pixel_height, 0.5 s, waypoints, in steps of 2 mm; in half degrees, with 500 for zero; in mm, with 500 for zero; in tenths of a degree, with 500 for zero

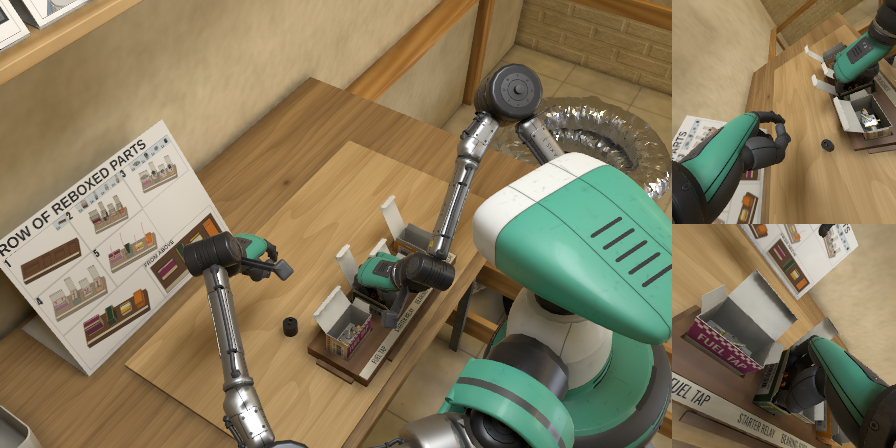R 82 1093 821, 8 98 20, -83 -5 56, 19, tips 15 24 124, 15 71 125, 6 45 62, -10 44 56, -22 42 51. L -137 958 751, -1 100 1, -25 1 -97, 0, tips 33 -78 94, 29 -110 121, 6 -40 64, -10 -37 59, -22 -38 54. Base. Camera 2009, 0 73 68, 100 0 0

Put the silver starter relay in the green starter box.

R375290470501500501505t500495500i500501500m500500501r500500500l500500501 L254282526500500500500t500500500i499500500m500501500r500500501l500500500 B500500500
